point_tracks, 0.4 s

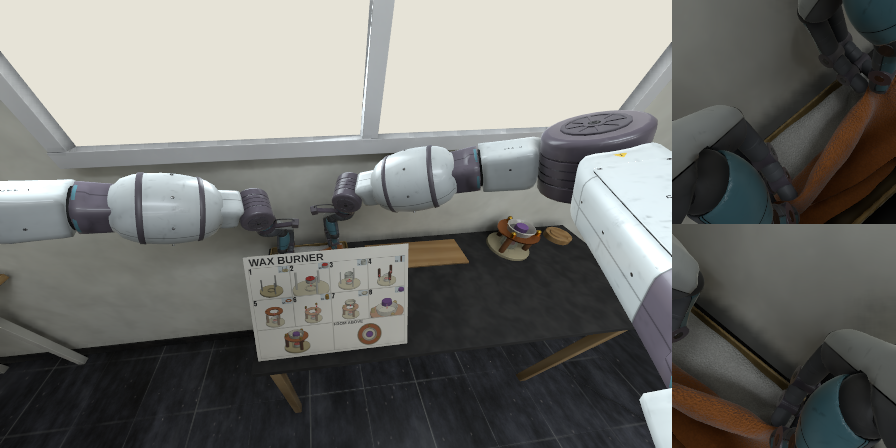R -8 71 797, 4 90 43, -26 -40 88, 0, tips 22 51 151, 29 72 154, 6 69 152. L -166 115 757, 3 90 43, -7 43 -90, 0, tips 23 -50 152, 29 -71 154, 6 -68 153. Base. Head -5 42. Camera 694, 0 -74 -67
0: (331.1, 211.9, 0.746)
1: (333.4, 244.5, 0.788)
2: (332.0, 241.7, 0.806)
3: (0.022, 0.051, 0.151)
4: (0.029, 0.072, 0.154)
5: (0.006, 0.069, 0.152)
10: (281.1, 225.2, 0.705)
11: (284.9, 258.9, 0.747)
12: (286.5, 255.5, 0.766)
13: (0.023, -0.050, 0.152)
14: (0.029, -0.071, 0.154)
15: (0.006, -0.068, 0.153)
base: (0.000, 0.000, 0.000)
head: (-0.087, 0.733)

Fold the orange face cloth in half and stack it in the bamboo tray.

0: (331.1, 212.1, 0.746)
1: (333.4, 244.6, 0.789)
2: (332.0, 241.9, 0.806)
3: (0.024, 0.069, 0.144)
4: (0.029, 0.056, 0.148)
5: (0.006, 0.066, 0.151)
10: (280.5, 223.0, 0.698)
11: (284.4, 257.1, 0.740)
12: (286.0, 253.8, 0.758)
13: (0.024, -0.070, 0.144)
14: (0.029, -0.056, 0.149)
15: (0.006, -0.064, 0.151)
